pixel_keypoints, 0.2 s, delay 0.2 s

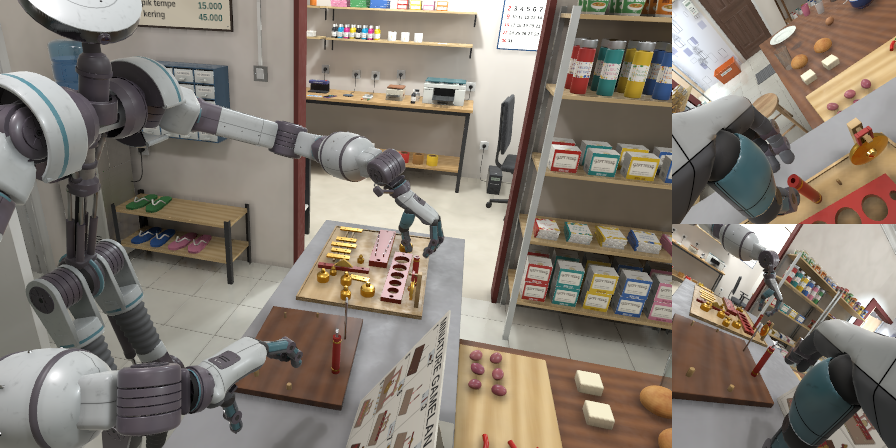R -130 292 866, 30 66 69, 60 -69 41, 119, tips 21 -14 152, 30 130 154, 6 130 154. L 236 70 1406, -4 92 40, -96 -15 25, 30, tips 21 -33 153, 34 -83 155, 9 -83 154. Base. Camera 1620, 4 -91 -41

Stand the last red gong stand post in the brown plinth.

R396696500t500500500i500500500m500500500 L584485504570540505590545503t500500500i500500499m501500500 B500500500
